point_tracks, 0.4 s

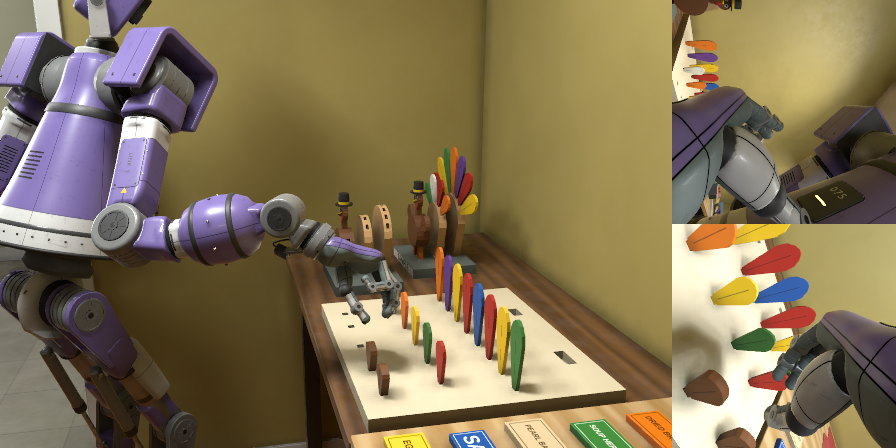R 66 146 1146, 32 90 -28, 91 -21 36, 25, tips 15 27 124, 24 67 125, 6 66 125, -10 40 66. L -483 -63 1581, 1 -48 -88, -100 -2 0, 96, tips 15 12 123, 21 -106 124, 4 -106 125, -13 -107 122. Base. Camera 583, -3 -96 -27
0: (351.4, 245.0, 1.180)
1: (362.6, 314.7, 1.138)
2: (386.8, 307.8, 1.154)
3: (0.015, 0.027, 0.124)
4: (0.024, 0.067, 0.125)
5: (0.006, 0.066, 0.125)
6: (-0.010, 0.040, 0.066)
10: (136.4, 221.0, 1.686)
11: (98.4, 195.0, 1.581)
12: (149.2, 196.1, 1.581)
13: (0.015, 0.012, 0.123)
14: (0.021, -0.106, 0.124)
15: (0.004, -0.106, 0.125)
16: (-0.013, -0.107, 0.122)
base: (0.000, 0.000, 0.000)

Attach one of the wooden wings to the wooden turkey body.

0: (365.9, 271.3, 1.131)
1: (368.4, 345.7, 1.087)
2: (395.7, 340.7, 1.096)
3: (0.015, 0.026, 0.124)
